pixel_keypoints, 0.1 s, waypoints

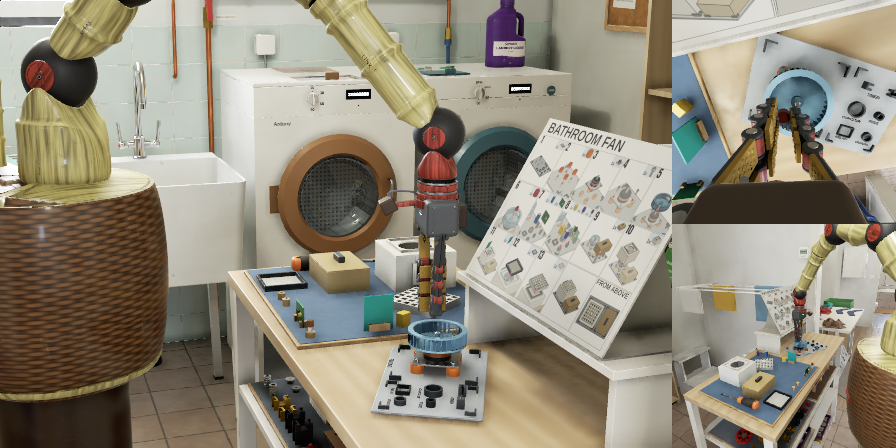R 160 128 1587, 0 97 25, 15 25 -96, 13. Base. Camera 616, 0 -97 -24

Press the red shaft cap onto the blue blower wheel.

R601526491598629489602637493 B500499500
